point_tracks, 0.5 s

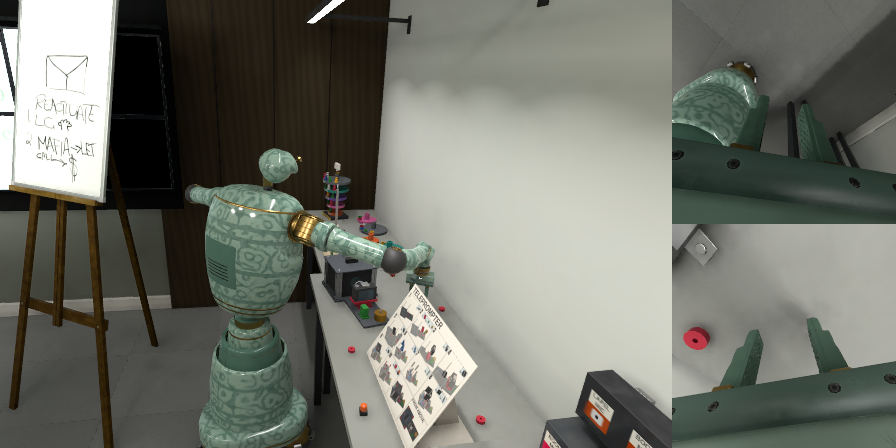R 342 310 1759, -4 94 34, -96 -13 25, 48. L -411 111 2156, -5 94 34, 77 -18 62, 32. Base. Camera 919, 4 -94 -35
0: (420.0, 271.5, 1.718)
1: (425.1, 298.8, 1.751)
2: (408.7, 295.9, 1.768)
10: (254.3, 222.6, 2.115)
11: (259.1, 243.6, 2.172)
12: (250.1, 245.8, 2.140)
base: (0.000, 0.000, 0.000)

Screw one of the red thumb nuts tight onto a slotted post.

0: (440.8, 272.9, 1.688)
1: (445.4, 299.5, 1.729)
2: (428.9, 298.8, 1.730)
10: (254.3, 222.7, 2.115)
11: (259.1, 243.7, 2.172)
12: (250.1, 245.8, 2.140)
